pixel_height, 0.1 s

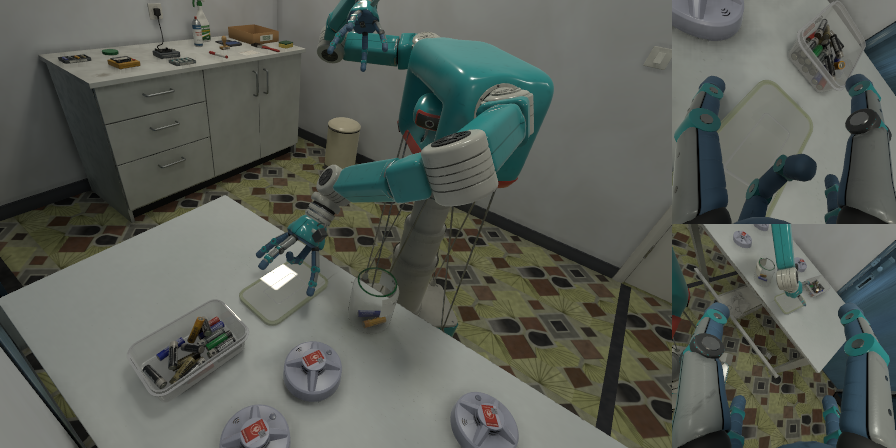R 76 202 1011, -13 65 -75, -92 21 33, 126, tips 0 -73 123, 72 0 123, 0 72 123, -72 0 123. L -52 551 542, -46 71 -54, -46 -71 -53, 47, tips 0 78 121, 76 0 122, 0 17 79, -76 0 122. Camera 615, 6 61 79, 99 -10 0

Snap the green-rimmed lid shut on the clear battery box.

R356048413 L279283034508502494501t500500500i500500500m500500500r500500500
